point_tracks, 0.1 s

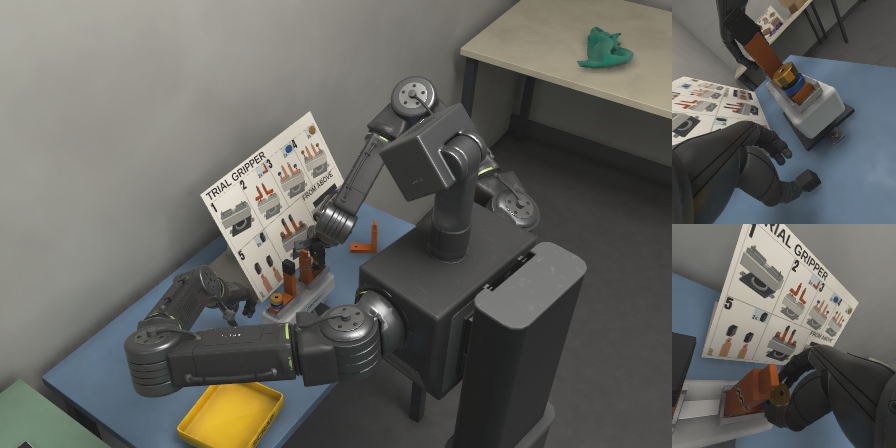R -40 76 1651, 0 77 64, -30 -61 74, 29, tips 13 18 104, 20 60 105, 5 60 105, -8 34 50, -18 34 46. L -210 208 1621, 1 76 65, -58 53 -61, 28, tips 12 -19 104, 20 -60 105, 6 -59 105, -8 -34 55, -18 -33 49. Base. Camera 2035, -1 -76 -65
0: (316.1, 215.5, 1.574)
1: (320.1, 264.0, 1.633)
2: (314.0, 249.9, 1.669)
3: (0.013, 0.018, 0.104)
4: (0.020, 0.060, 0.105)
5: (0.005, 0.060, 0.105)
6: (-0.008, 0.034, 0.050)
7: (-0.018, 0.034, 0.046)
10: (234.8, 278.7, 1.543)
11: (232.8, 323.9, 1.606)
12: (247.2, 310.5, 1.636)
13: (0.012, -0.019, 0.104)
14: (0.020, -0.060, 0.105)
15: (0.006, -0.059, 0.105)
16: (-0.008, -0.034, 0.055)
17: (-0.018, -0.033, 0.049)
base: (0.000, 0.000, 0.000)

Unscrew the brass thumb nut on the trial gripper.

0: (315.7, 215.3, 1.572)
1: (318.6, 264.0, 1.631)
2: (315.6, 248.9, 1.668)
5: (0.005, 0.061, 0.105)
6: (-0.008, 0.033, 0.055)
7: (-0.018, 0.033, 0.049)
10: (234.8, 278.8, 1.543)
11: (232.8, 324.0, 1.606)
12: (247.2, 310.6, 1.636)
13: (0.013, -0.019, 0.104)
15: (0.006, -0.060, 0.105)
16: (-0.008, -0.034, 0.056)
